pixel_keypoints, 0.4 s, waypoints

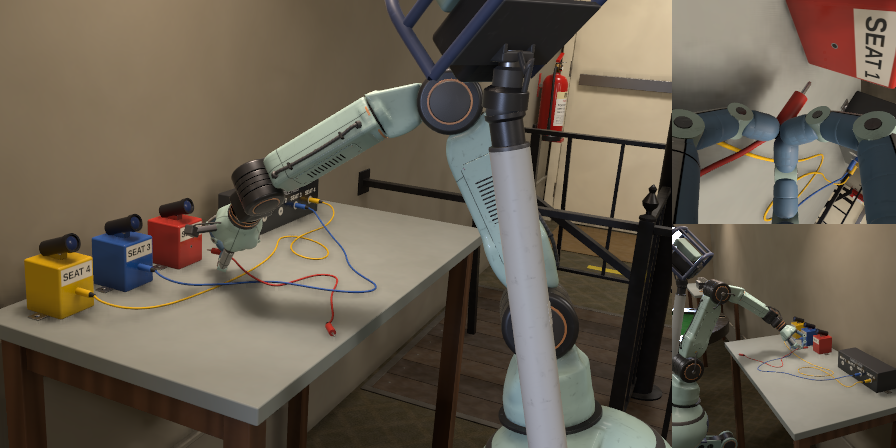R -216 54 1492, -34 46 82, 18 -83 53, 3, tips 0 -13 132, 6 3 130, -7 6 132. Base. Camera 1336, 5 -96 -27

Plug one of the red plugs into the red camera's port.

R393493503378542504380530502t500503498i499500500m502497498 B500500500
